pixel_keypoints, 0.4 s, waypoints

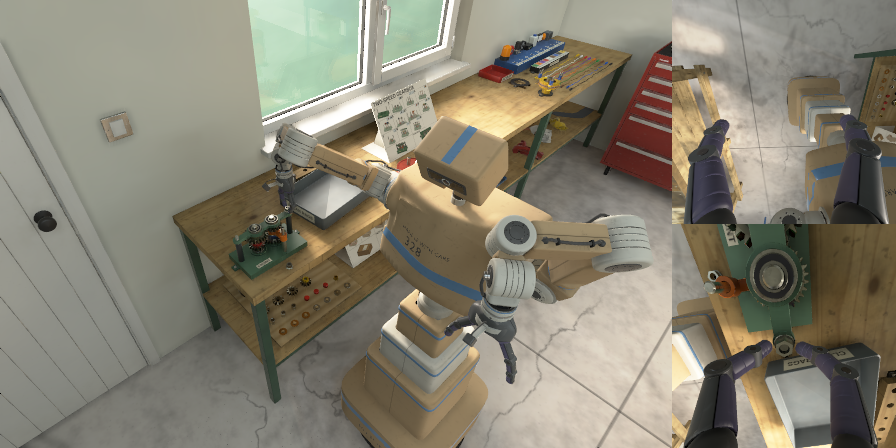R -180 -63 1578, 0 75 66, -53 -56 63, 27, tips 0 -22 146, 0 21 146. L 297 269 881, 0 75 66, -68 -49 55, 126, tips 0 75 146, 0 -74 147. Base. Camera 1151, 0 -75 -66

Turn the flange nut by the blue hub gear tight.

R448434500453476504449470496t500511498i500488497 L655640500612658500672727500
